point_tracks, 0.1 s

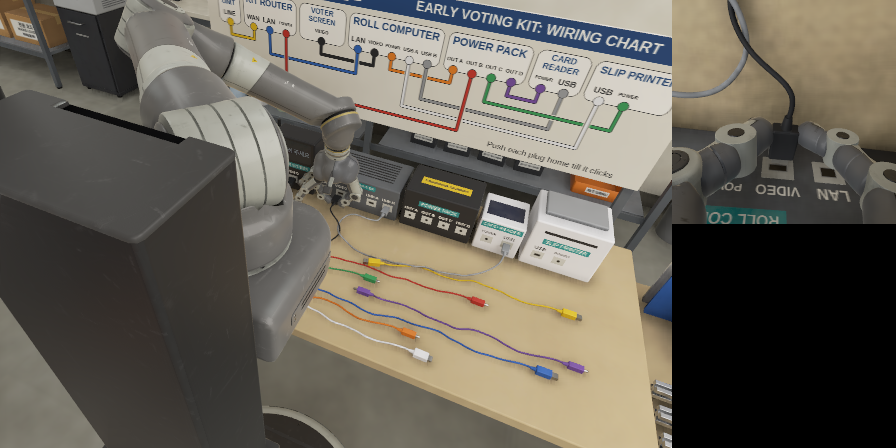R -2 -67 1172, -3 59 81, -96 -25 15, 16, tips 0 -20 176, 30 98 175, 0 19 178, -30 108 170. Base. Camera 775, 6 -75 -66
0: (335.6, 167.4, 1.075)
1: (340.6, 199.8, 1.169)
2: (328.1, 196.6, 1.174)
3: (0.000, -0.020, 0.176)
4: (0.030, 0.098, 0.175)
5: (0.000, 0.019, 0.178)
6: (-0.030, 0.108, 0.170)
base: (0.000, 0.000, 0.000)

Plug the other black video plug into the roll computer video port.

0: (336.5, 166.3, 1.079)
1: (338.9, 197.9, 1.174)
2: (331.5, 196.1, 1.178)
3: (0.000, -0.008, 0.172)
5: (0.000, 0.002, 0.171)
